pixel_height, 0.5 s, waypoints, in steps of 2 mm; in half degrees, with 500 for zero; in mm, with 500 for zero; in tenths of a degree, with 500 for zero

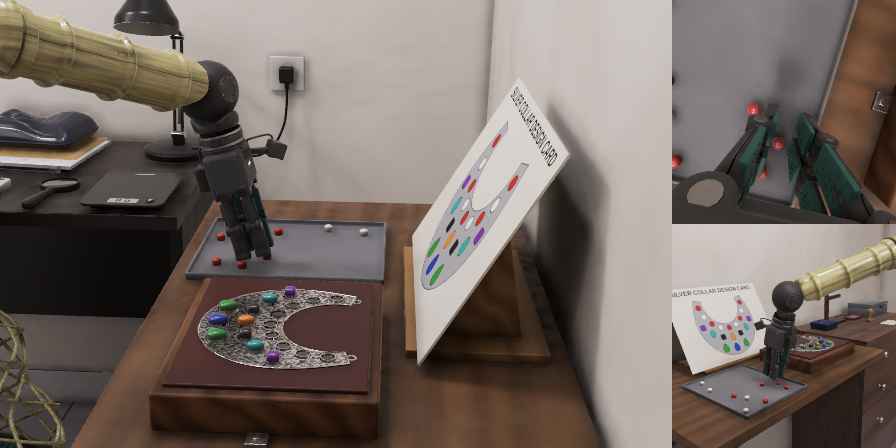R -120 493 1243, 25 97 -2, -6 0 -100, 21. Base. Camera 1380, 0 35 94, 100 -1 0

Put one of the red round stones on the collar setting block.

R252251436 B500500500
